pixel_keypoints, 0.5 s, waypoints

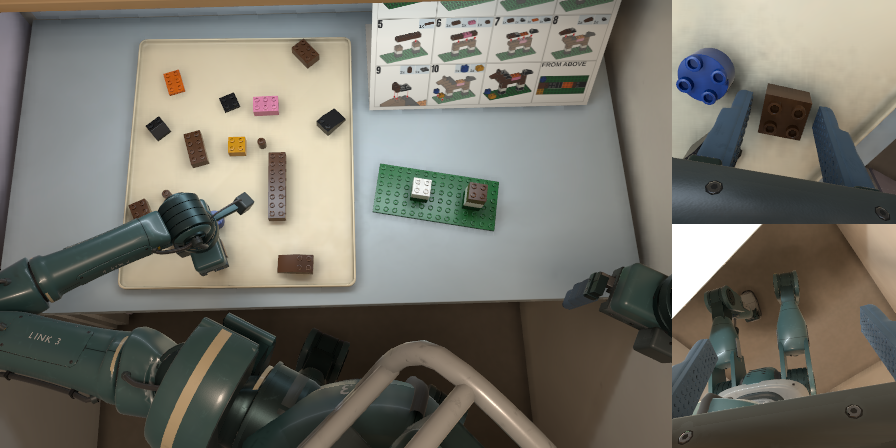R 319 110 646, 0 27 96, 89 43 -12, 110. L -214 47 1031, 1 26 97, 36 90 -24, 48. Base. Camera 1028, 0 -27 -96

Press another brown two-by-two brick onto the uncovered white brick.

L363513500383553503375523497
